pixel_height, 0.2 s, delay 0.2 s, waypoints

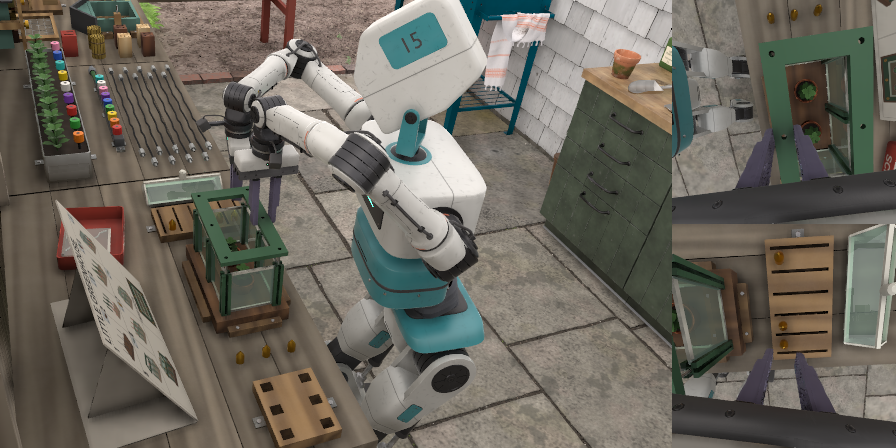R -144 968 1466, 0 100 0, -20 0 98, 34. L -62 891 1254, 0 100 0, -92 0 -39, 30. Base. Camera 1079, 7 58 81, 99 -11 0

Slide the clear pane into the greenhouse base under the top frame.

R234201077500477500500 L262216190499499500470 B500500500
